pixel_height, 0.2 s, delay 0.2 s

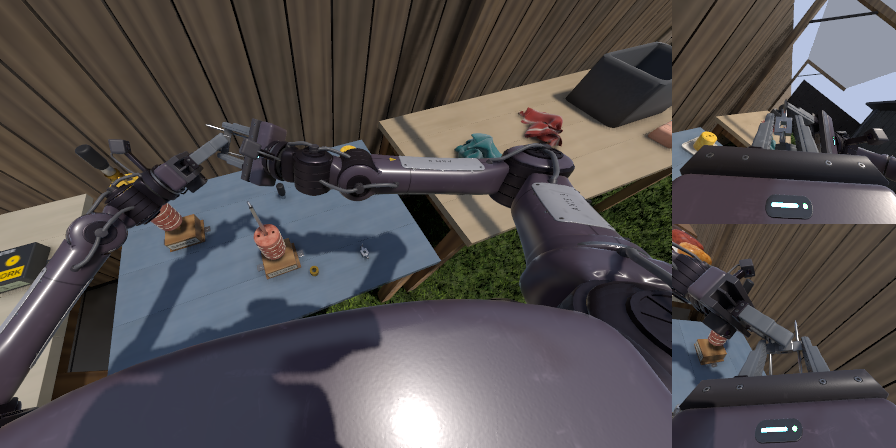R -219 308 375, -87 10 48, 29 -69 67, 49. L -233 305 377, 77 -26 59, 38 -56 -74, 28. Base. Camera 741, 0 86 51, 100 0 0

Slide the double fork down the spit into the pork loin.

R227141434500500500519 L220140436500500500472
